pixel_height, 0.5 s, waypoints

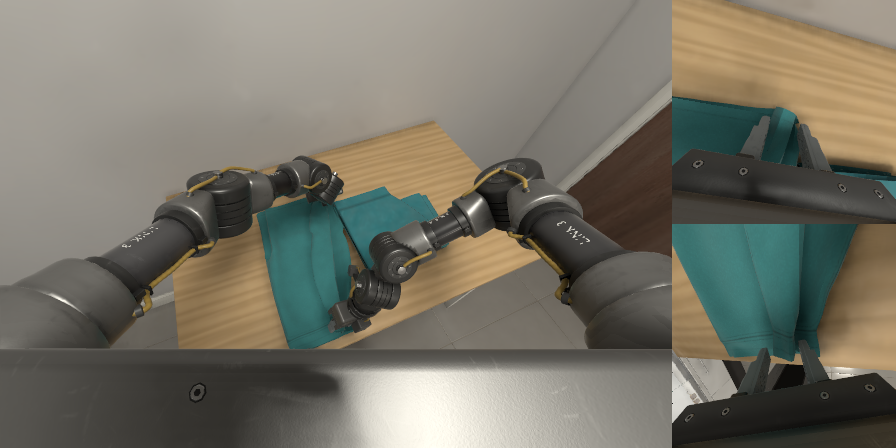R 12 717 142, -35 93 -14, 86 38 36, 40. L -50 714 570, -12 82 56, 95 -6 30, 40. Base. Head 0 58. Camera 757, 0 85 53, 100 0 0

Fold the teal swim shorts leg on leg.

R358314056 L329184077500500500500 B500500500
